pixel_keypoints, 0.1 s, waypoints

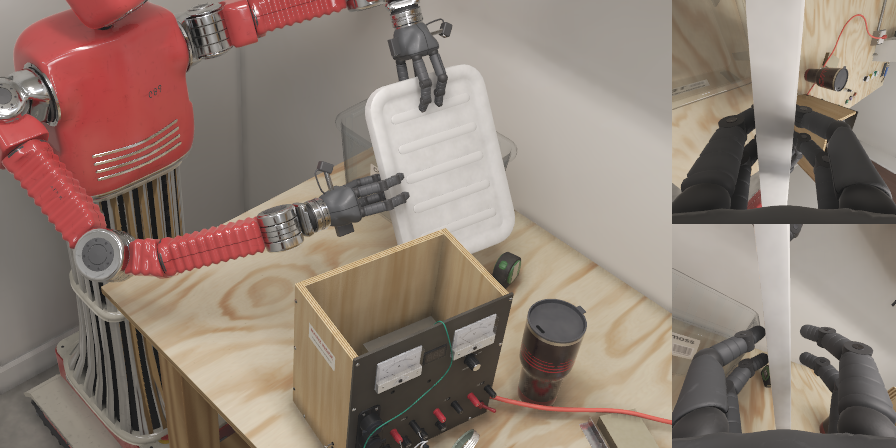R 108 -70 1811, 88 -33 34, 39 8 -92, 38, tips 18 -28 146, 18 26 146, -18 26 146, -18 -27 145. L 175 -229 1830, 27 95 18, 44 5 -90, 0, tips 18 5 145, 18 -7 146, -18 -7 146, -18 5 145. Camera 2309, 4 -75 -66

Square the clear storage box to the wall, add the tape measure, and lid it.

R514465507563433508577436505t500496501i500506501m500506501r500495501 L575225500594317500588318500t500469478i500546460m500549452r500452453
